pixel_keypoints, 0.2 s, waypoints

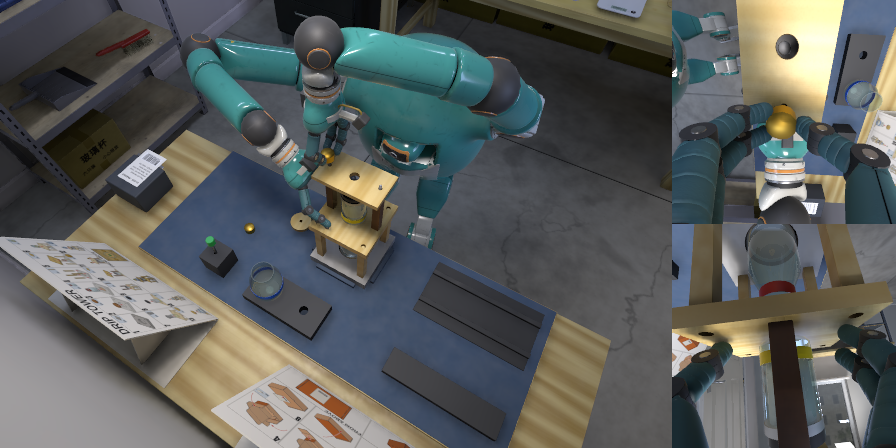R 5 -45 915, 69 64 33, 53 -76 37, 91, tips 0 -55 145, 12 54 146, -12 54 146. L -17 -136 786, 3 51 86, -53 74 -42, 18, tips 0 18 145, 12 -17 147, -12 -18 147. Base. Camera 943, -3 -53 -85

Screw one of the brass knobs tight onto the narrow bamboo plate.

R463417508488502509515442510t500500500i500500500m500500500 L489326501489401505494390497t500486495i500512496m500512496 B500500500
